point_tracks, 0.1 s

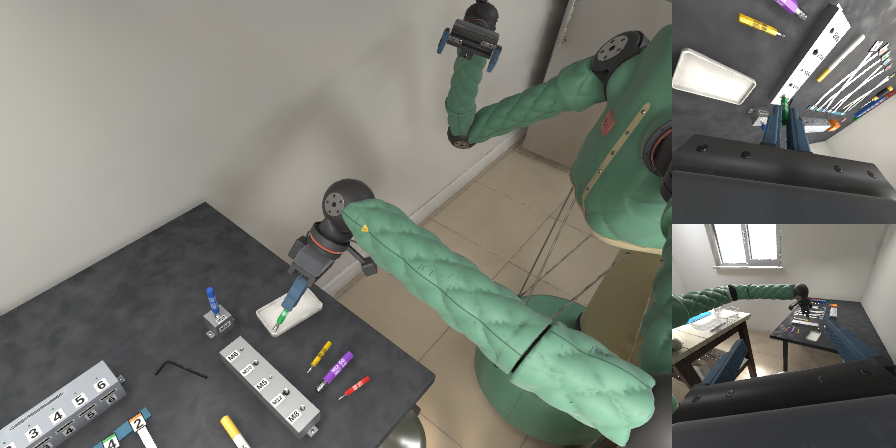R 298 -383 1053, -36 69 -63, -92 -39 10, 110. L -80 137 820, -48 80 34, -30 22 -93, 9. Camera 798, -1 -74 -68
0: (473.8, 33.6, 1.129)
1: (491.9, 65.8, 1.046)
2: (438.3, 45.9, 1.059)
10: (322.3, 247.1, 0.779)
11: (287.1, 303.1, 0.806)
12: (293.4, 297.1, 0.833)

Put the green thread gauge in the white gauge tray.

0: (473.9, 33.6, 1.129)
1: (492.1, 65.8, 1.046)
2: (438.5, 45.8, 1.059)
10: (323.0, 240.2, 0.802)
11: (285.5, 293.5, 0.826)
12: (294.7, 292.4, 0.848)
